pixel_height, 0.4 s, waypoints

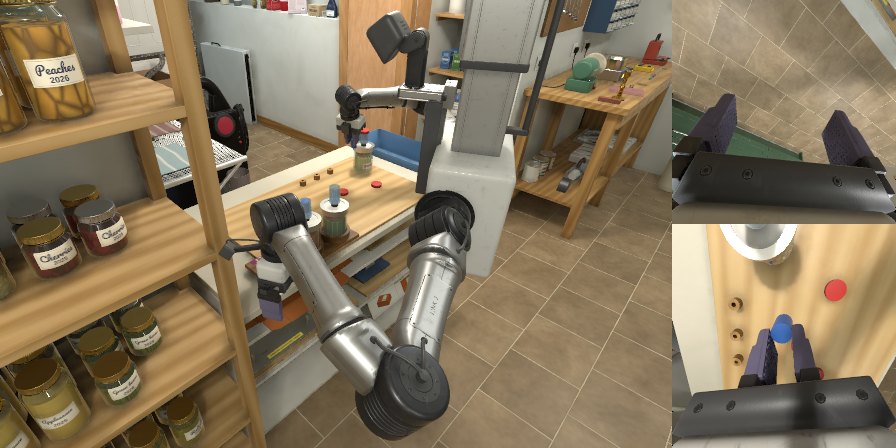R 64 562 1416, 12 96 25, 88 1 -47, 19. L -96 533 557, 0 100 0, 32 0 95, 94. Base. Camera 756, 0 56 83, 100 0 0

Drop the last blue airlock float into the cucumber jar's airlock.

R347146223500455498489 L284293223 B500500500
